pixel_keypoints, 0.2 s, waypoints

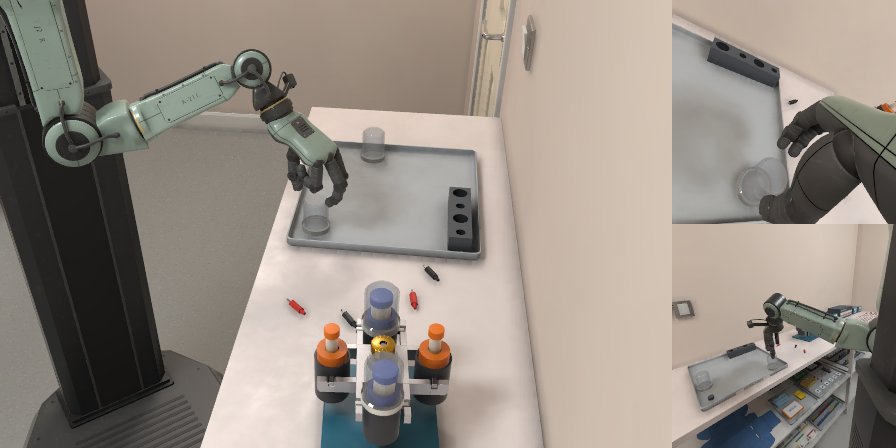R -40 -67 1439, 0 81 59, 83 32 -45, 64, tips 20 14 148, 30 97 150, 8 97 149, -13 49 79. Base. Camera 883, 0 -81 -58

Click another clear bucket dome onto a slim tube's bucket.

R478380509463450507495468509t500500500i501501500m500500500r500500500 B500500500
